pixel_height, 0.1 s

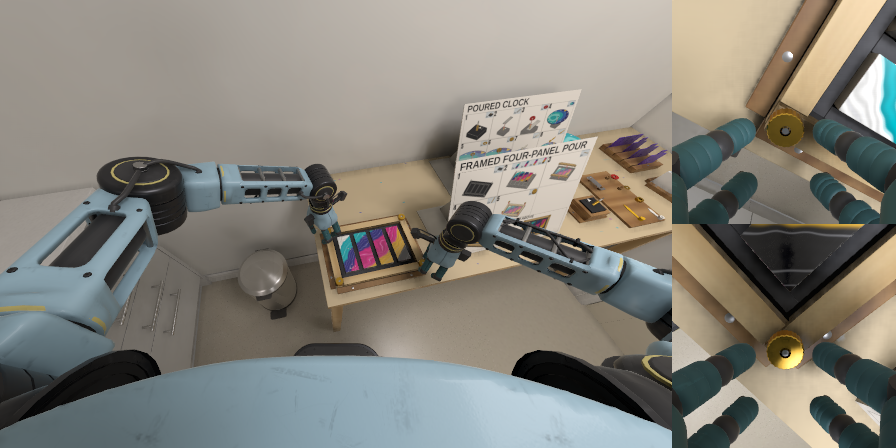R 270 605 246, 0 100 -1, 48 1 88, 32, tips 19 -24 131, 19 24 131, -19 24 131, -19 -24 131. L -40 604 355, 0 100 0, 68 0 -73, 32, tips 18 24 131, 19 -24 131, -19 -25 131, -19 24 131. Base. Head 0 57. Camera 648, 0 84 54, 100 0 0

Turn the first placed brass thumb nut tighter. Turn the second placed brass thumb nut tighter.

R429264043500500500490t500506500i500492500m500493500r500507500 L322231044500500500490t500493500i500507500m500507500r500493500 B500500500 E501500
